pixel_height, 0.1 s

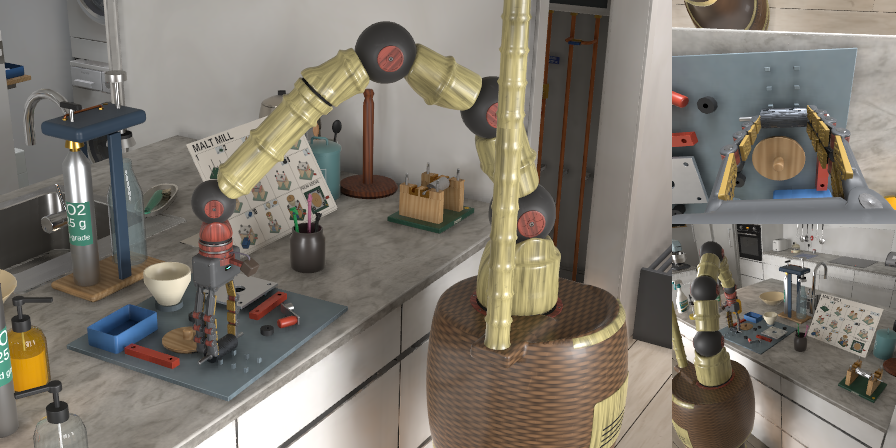R -224 933 1789, 0 100 0, -50 0 -86, 69. Base. Camera 990, 0 36 93, 100 0 0

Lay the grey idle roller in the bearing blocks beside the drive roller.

R219333061500500500492 B500500500
